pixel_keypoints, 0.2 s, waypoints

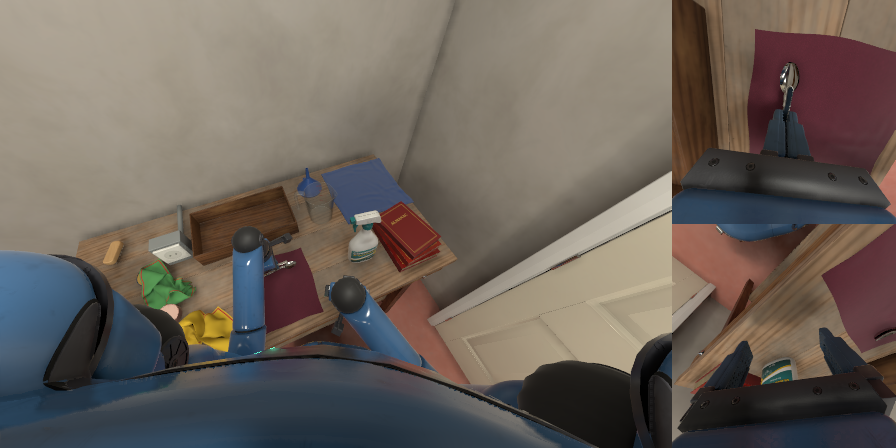R 34 214 701, 3 27 96, -99 -10 6, 94. L -217 144 782, 5 45 89, 34 83 -44, 7. Base. Camera 790, 0 -56 -83

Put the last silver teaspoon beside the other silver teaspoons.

R510602500 L427544519441566514439561509 B500500500
